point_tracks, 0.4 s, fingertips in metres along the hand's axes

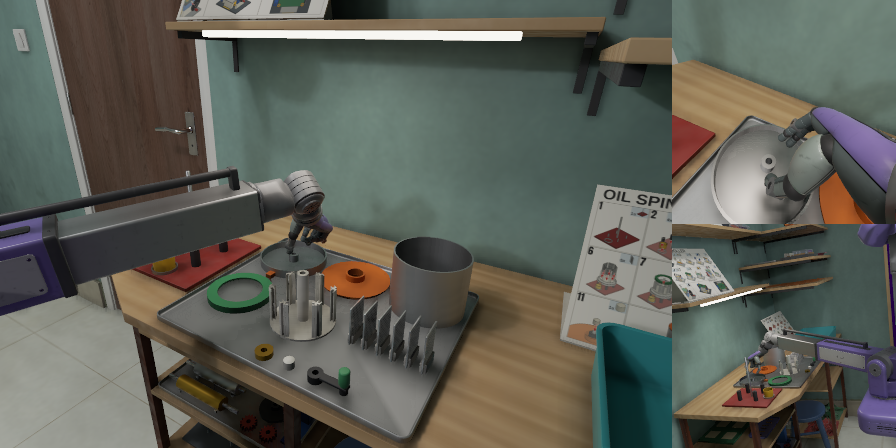R -89 48 969, -36 76 54, 52 -32 79, 50, tips 15 15 122, 24 80 123, 6 80 123, -9 32 78, -19 32 71. Base. Camera 484, 3 -92 -39
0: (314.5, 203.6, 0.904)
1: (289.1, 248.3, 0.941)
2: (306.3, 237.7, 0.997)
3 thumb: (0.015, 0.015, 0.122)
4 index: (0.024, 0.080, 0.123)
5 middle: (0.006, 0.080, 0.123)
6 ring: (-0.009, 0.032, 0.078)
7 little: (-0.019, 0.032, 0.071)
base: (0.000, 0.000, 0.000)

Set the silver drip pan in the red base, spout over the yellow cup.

0: (309.7, 213.3, 0.921)
1: (286.4, 256.2, 0.962)
2: (301.0, 246.7, 1.010)
3 thumb: (0.015, 0.018, 0.122)
4 index: (0.024, 0.073, 0.123)
5 middle: (0.006, 0.074, 0.123)
6 ring: (-0.009, 0.031, 0.077)
7 little: (-0.018, 0.032, 0.071)
